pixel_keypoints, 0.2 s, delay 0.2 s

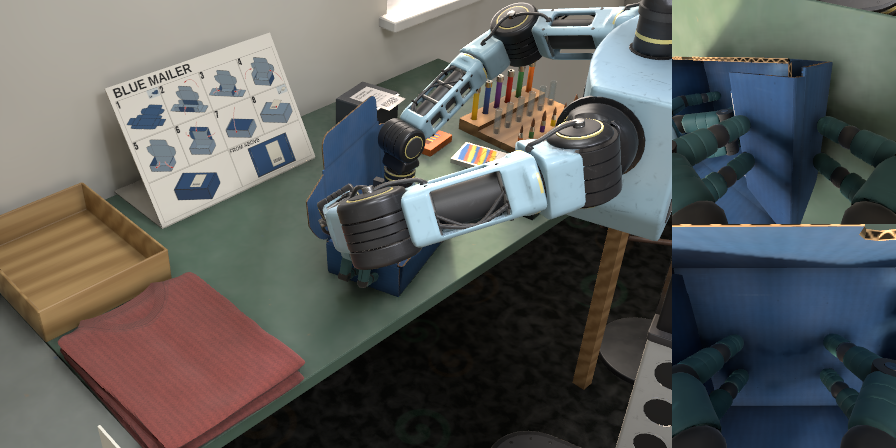R 121 25 1680, 0 82 58, -49 50 -71, 69, tips 19 -43 129, 19 42 129, -19 43 129, -19 -43 129. L 70 65 1559, 26 40 88, -42 87 -27, 52, tips 19 34 117, 19 -35 117, -19 -34 117, -19 34 117. Base. Camera 1807, 0 -82 -58

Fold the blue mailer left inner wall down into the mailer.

R562450505568507506548543504t500501501i500504501m500500500r500501500 L522524513529588509542548510t500488493i500499500m500501500r500489492
